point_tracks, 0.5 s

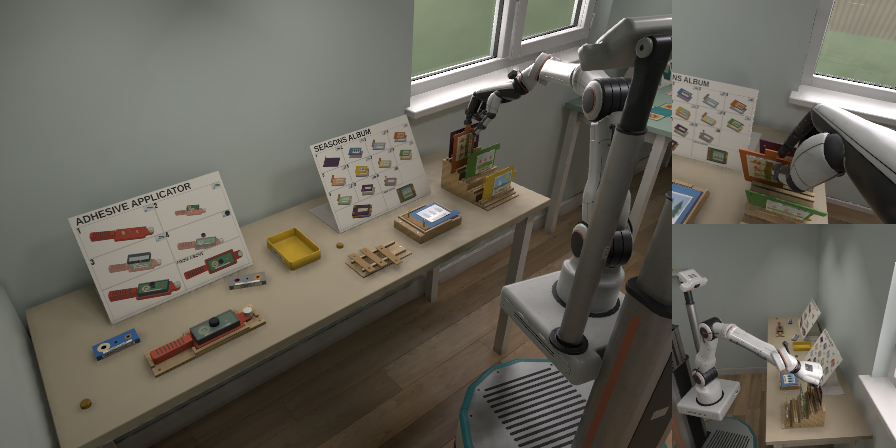R 477 -333 1738, -38 87 33, -51 -49 71, 4, tips 22 48 177, 22 85 178, 9 62 106, -14 57 94, -30 55 85. Base. Camera 924, -4 -84 -54
0: (488.2, 94.9, 1.698)
1: (474.1, 128.9, 1.729)
2: (469.4, 126.4, 1.746)
3: (0.022, 0.048, 0.177)
4: (0.022, 0.085, 0.178)
5: (0.009, 0.062, 0.106)
6: (-0.014, 0.057, 0.094)
7: (-0.030, 0.055, 0.085)
base: (0.000, 0.000, 0.000)

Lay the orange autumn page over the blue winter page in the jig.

0: (486.8, 98.1, 1.701)
1: (472.9, 132.0, 1.732)
2: (468.0, 129.5, 1.749)
4: (0.023, 0.085, 0.178)
5: (0.008, 0.062, 0.105)
7: (-0.029, 0.055, 0.085)
